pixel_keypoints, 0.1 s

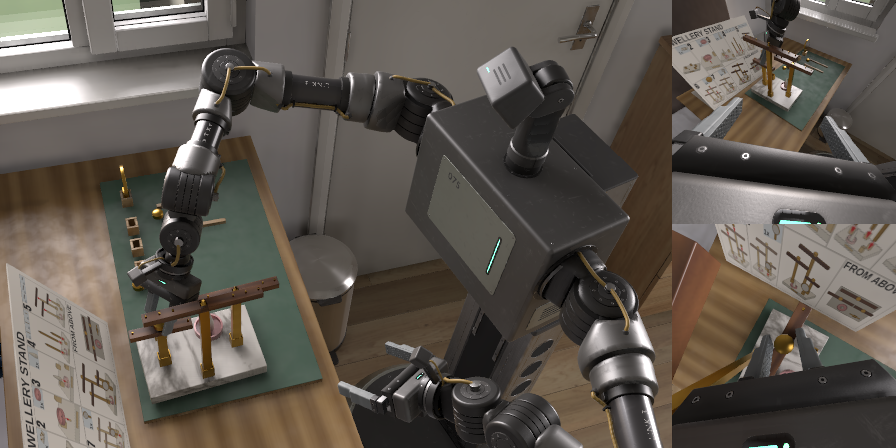R -337 189 1532, -29 85 43, -86 -43 26, 33. L 55 236 1315, -73 -17 66, 66 -43 61, 110. Base. Camera 1503, 9 -64 -76

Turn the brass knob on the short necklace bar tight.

R334566500337655500310637499 L592748500 B500500500
